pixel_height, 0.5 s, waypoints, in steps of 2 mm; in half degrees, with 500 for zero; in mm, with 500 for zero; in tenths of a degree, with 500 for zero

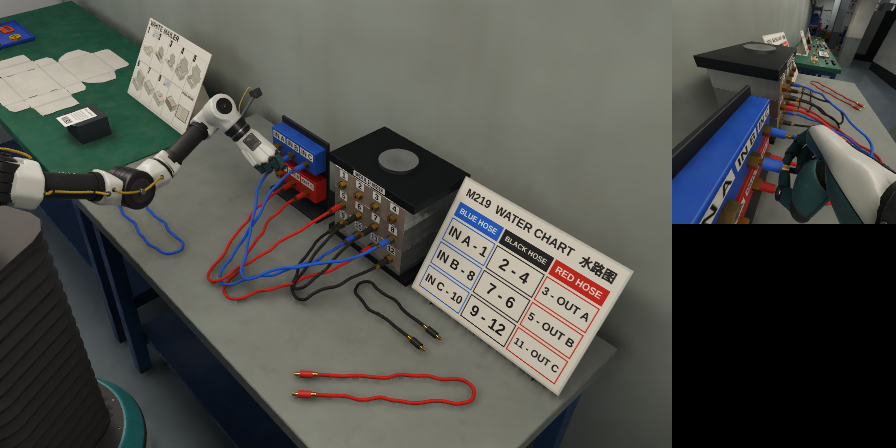R -145 1001 1463, 40 87 29, 59 0 -81, 0, tips 15 36 106, 19 56 108, 7 45 63, -10 43 56, -22 42 51. Base. Camera 2010, 1 64 77, 100 -1 0

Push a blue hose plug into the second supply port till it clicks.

R279162509501500499501t505518489i504483488m500500500r500500500l501499501 B500500500
